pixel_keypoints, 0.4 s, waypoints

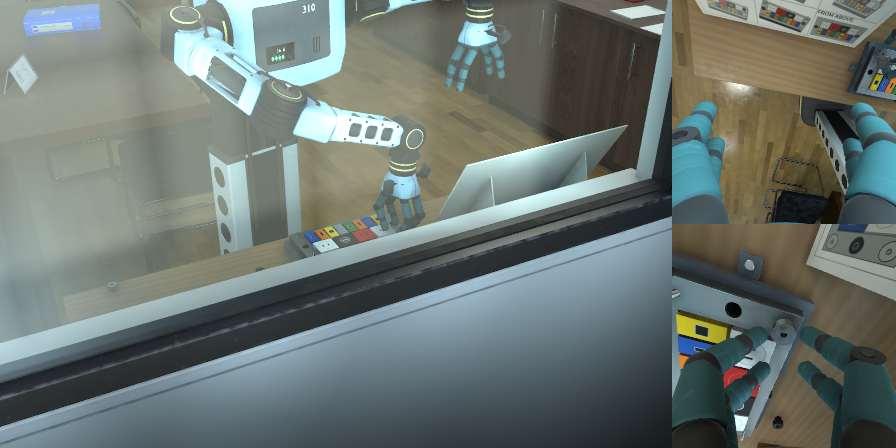R 140 5 1762, -4 89 45, 70 34 -62, 27, tips 19 -22 131, 19 21 131, -19 21 131, -19 -21 131. L 321 -338 1799, 3 86 51, -81 31 -50, 112, tips 19 66 131, 19 -66 131, -19 -66 131, -19 66 131. Base. Camera 966, -3 -86 -51

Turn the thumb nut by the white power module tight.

R563430500555498498565506503t500508500i500492500m500494500r500508500 L641204500616290500657271500 B500500500
